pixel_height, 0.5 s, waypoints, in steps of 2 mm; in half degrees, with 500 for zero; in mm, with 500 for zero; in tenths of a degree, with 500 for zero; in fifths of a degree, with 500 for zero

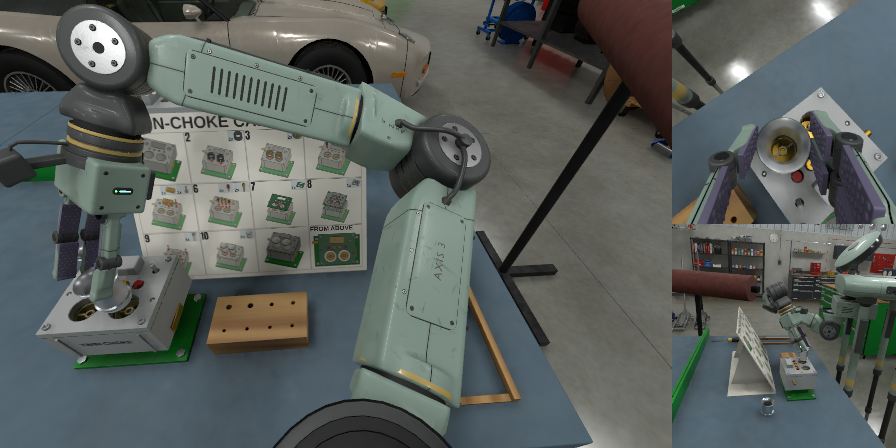R -293 286 205, -32 82 -46, -82 0 57, 45. Base. Head 13 45. Camera 1334, 0 70 71, 100 0 0

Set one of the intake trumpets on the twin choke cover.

R094276520500500500491 B500500500
